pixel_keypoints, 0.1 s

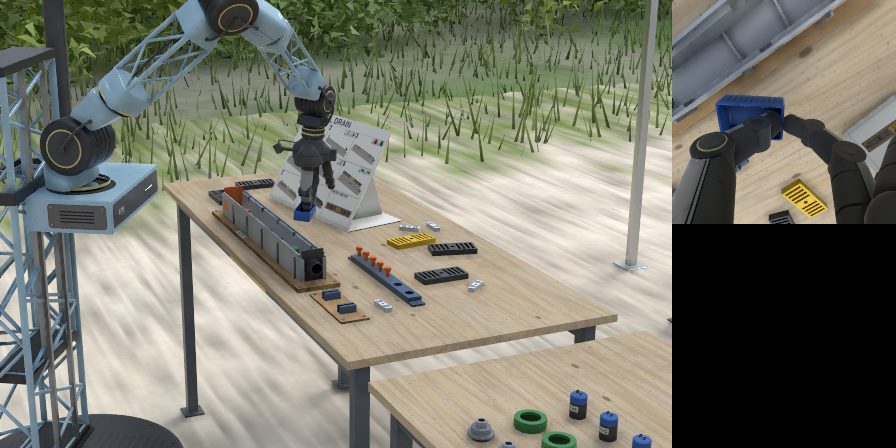R -71 -59 2900, -6 94 34, 22 -32 92, 0, tips 0 -14 176, 30 123 158, 0 7 176, -30 125 157. Base. Camera 925, 0 -96 -30

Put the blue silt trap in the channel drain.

R454392504449459503448456503t500508496i500503497m500485492r500502498 B500500500
